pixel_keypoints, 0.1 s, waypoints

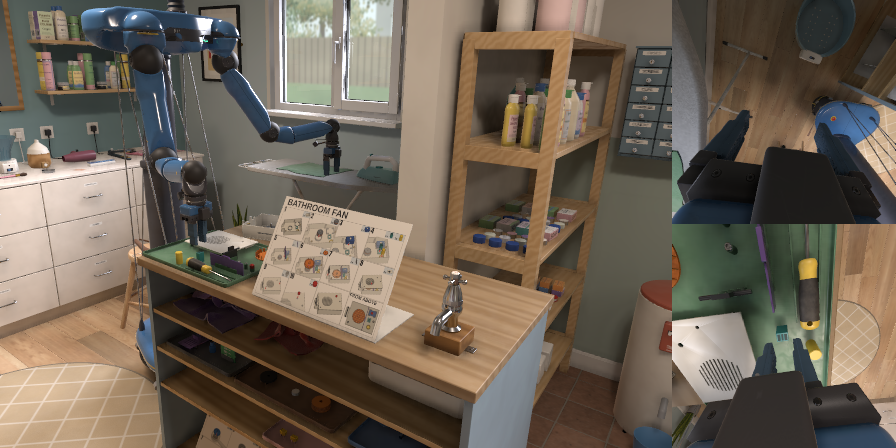R -450 51 1664, -2 95 30, -55 24 -80, 27. L -22 -264 2562, -2 95 30, -47 26 -84, 94. Base. Camera 639, 2 -95 -30

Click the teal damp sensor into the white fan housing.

R360469500369518503356526497 L495385500 B500500500
